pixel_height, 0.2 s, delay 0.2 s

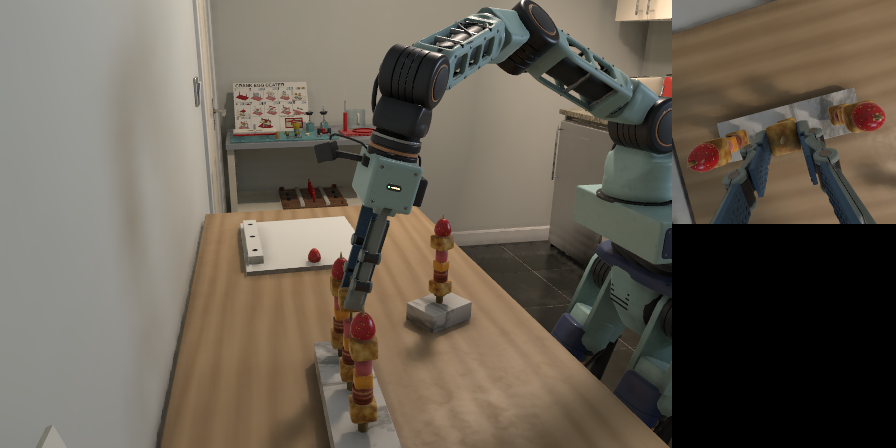R 21 315 698, -26 97 -3, -14 0 99, 31. Base. Camera 504, 0 31 95, 100 1 0

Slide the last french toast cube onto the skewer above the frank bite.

R354298171500500500512 B500500500
